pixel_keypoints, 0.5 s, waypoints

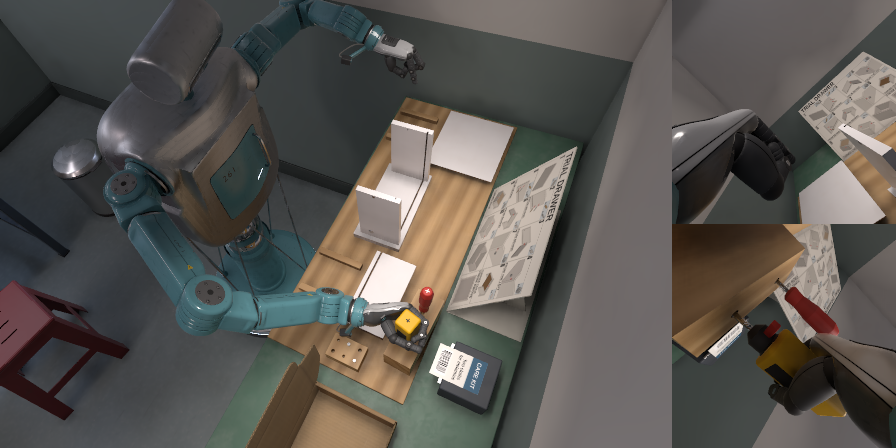R 185 258 982, 61 66 -45, 79 -58 21, 0, tips 19 35 121, 21 48 116, 5 39 101. L 209 -387 1226, 54 61 58, -72 -3 69, 0, tips 21 -44 80, 18 -48 125, 6 -44 74. Base. Camera 1172, -11 -51 -85

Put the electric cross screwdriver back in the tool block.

R548617499575689496594665503t497478503i501532508m500529520 L556227500t500500500i499501500m500500500 B500500500
